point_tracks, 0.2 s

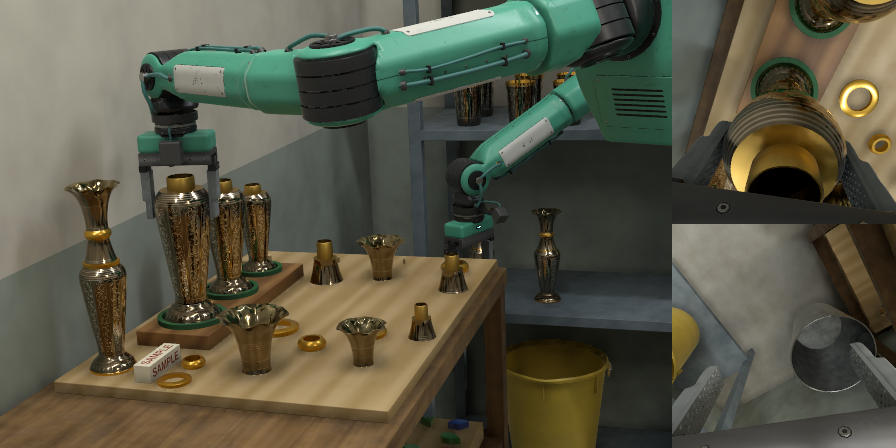R 279 107 2208, 6 97 24, -67 21 -71, 110. L -236 -22 1638, 5 97 24, 99 -2 -13, 88. Base. Camera 1394, -6 -97 -24
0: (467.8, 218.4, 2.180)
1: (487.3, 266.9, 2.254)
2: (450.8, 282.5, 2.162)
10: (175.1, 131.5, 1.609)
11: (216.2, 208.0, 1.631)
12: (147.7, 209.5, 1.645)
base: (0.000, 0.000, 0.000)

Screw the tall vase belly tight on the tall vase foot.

0: (467.5, 218.5, 2.180)
1: (487.1, 267.0, 2.254)
2: (450.6, 282.6, 2.162)
10: (175.7, 133.8, 1.610)
11: (206.8, 213.7, 1.611)
12: (158.6, 208.3, 1.665)
